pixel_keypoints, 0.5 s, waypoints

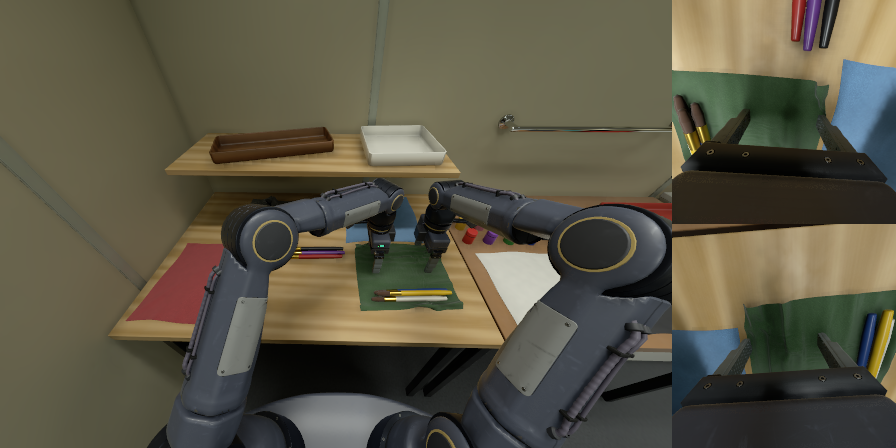R 267 95 686, 0 73 68, 1 68 -73, 95. L 116 95 685, 0 73 68, 0 -68 73, 96. Base. Head 0 42. Camera 549, 0 -74 -67

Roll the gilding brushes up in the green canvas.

R600492467583515477594563462 L542494478534518481539561478 B500500500 E500500
